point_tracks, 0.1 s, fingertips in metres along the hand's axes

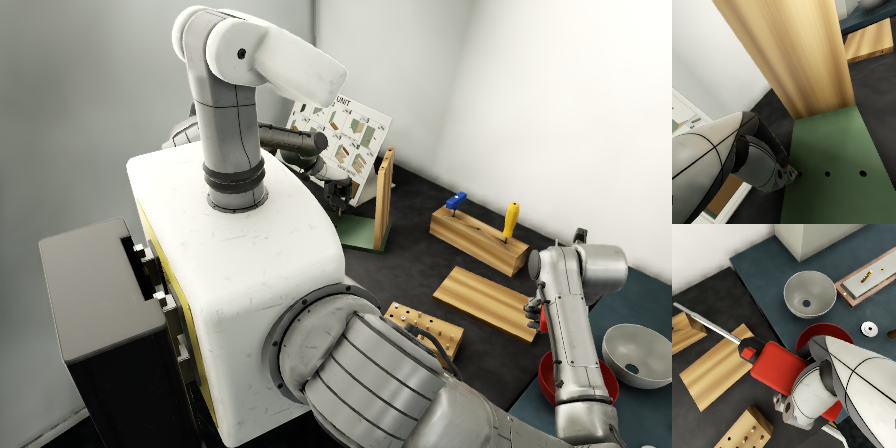R 398 178 1062, -57 27 78, 74 58 33, 0, tips 17 39 129, 23 56 131, 5 48 130, -11 56 129. L 12 -52 1591, 7 82 57, -98 17 -13, 0, tips 17 -41 134, 18 -61 136, 7 -47 74, -11 -45 66. Base. Camera 1736, 0 -79 -61
0: (587.1, 301.5, 0.969)
1: (528.4, 308.0, 1.059)
2: (534.5, 313.2, 1.066)
3 thumb: (0.017, 0.039, 0.129)
4 index: (0.023, 0.056, 0.131)
5 middle: (0.005, 0.048, 0.130)
6 ring: (-0.011, 0.056, 0.129)
10: (336.4, 171.4, 1.523)
11: (335.8, 206.6, 1.590)
12: (342.2, 205.5, 1.593)
13 thumb: (0.017, -0.041, 0.134)
14 index: (0.018, -0.061, 0.136)
15 middle: (0.007, -0.047, 0.074)
16 ring: (-0.011, -0.045, 0.066)
base: (0.000, 0.000, 0.000)

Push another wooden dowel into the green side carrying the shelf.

0: (587.3, 301.3, 0.968)
1: (528.6, 307.8, 1.058)
2: (534.7, 313.1, 1.065)
3 thumb: (0.009, 0.060, 0.123)
4 index: (0.022, 0.044, 0.126)
5 middle: (0.005, 0.047, 0.129)
6 ring: (-0.011, 0.055, 0.128)
10: (334.6, 172.4, 1.520)
11: (335.4, 207.0, 1.590)
12: (341.8, 205.7, 1.592)
13 thumb: (0.019, -0.045, 0.133)
14 index: (0.018, -0.059, 0.135)
16 ring: (-0.011, -0.044, 0.066)
